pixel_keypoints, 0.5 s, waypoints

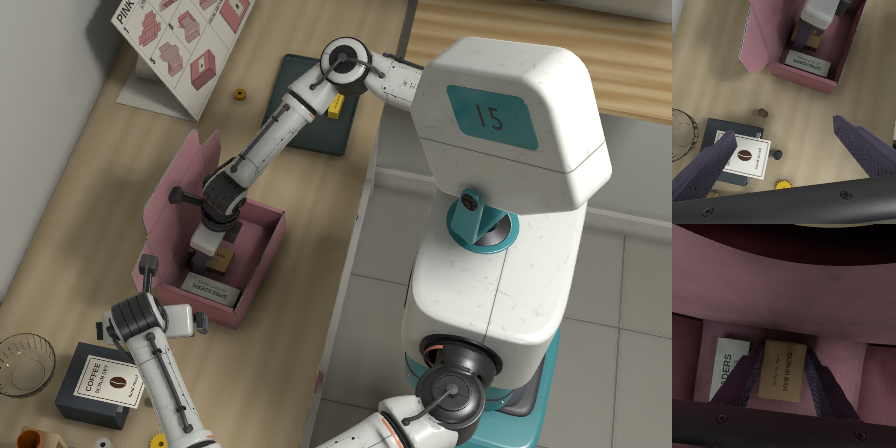R -254 61 1796, -25 44 86, 36 -78 50, 55. L -289 176 1510, -6 18 98, 99 -9 8, 128. Base. Camera 2399, 2 -53 -85

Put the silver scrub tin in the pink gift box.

R377490482359557482378506484 L316651500372651501279665500 B499500500
